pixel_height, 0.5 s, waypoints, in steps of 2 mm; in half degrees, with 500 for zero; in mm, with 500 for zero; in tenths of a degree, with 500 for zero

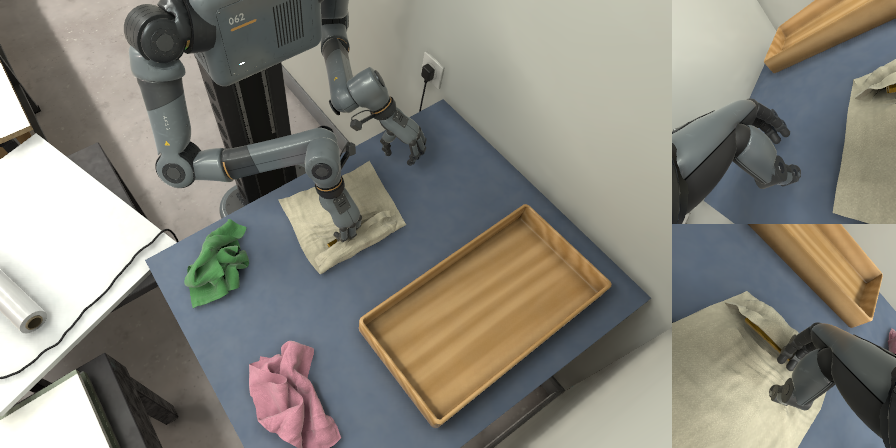R -4 1094 648, -21 94 26, 61 33 -72, 33, tips 17 22 123, 26 72 125, 6 71 124, -15 72 121. L 154 1083 836, 0 100 0, -93 0 36, 45, tips 17 -16 123, 26 -77 125, 6 -78 125, -15 -78 121. Base. Camera 1938, -1 87 50, 100 1 0

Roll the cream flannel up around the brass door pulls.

R333211425500500500505t500498500i500500500m500505501r500502500 L398154427500500500501t500500500i500500500m500501500r500501500 B500500500
